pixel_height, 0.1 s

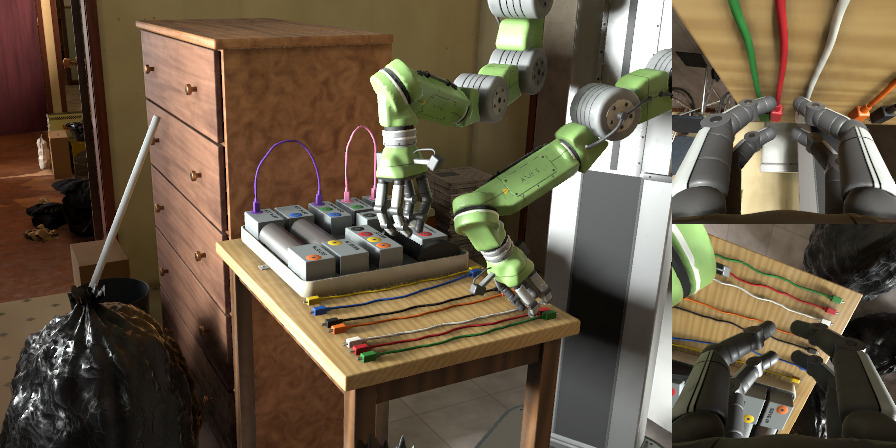R 128 426 1279, 9 99 -9, -69 0 -72, 14, tips 18 -15 147, 18 15 146, -18 15 147, -18 -15 147. L 393 607 1351, 54 80 25, -42 0 91, 16, tips 18 16 147, 18 -16 147, -18 -16 147, -18 16 147. Base. Camera 636, 0 31 95, 100 0 0

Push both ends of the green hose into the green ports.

R404226210t500500500i500501500m500500500r500500500 L529301026500500500499t500499499i500500500m500500500r500501500 B500500500
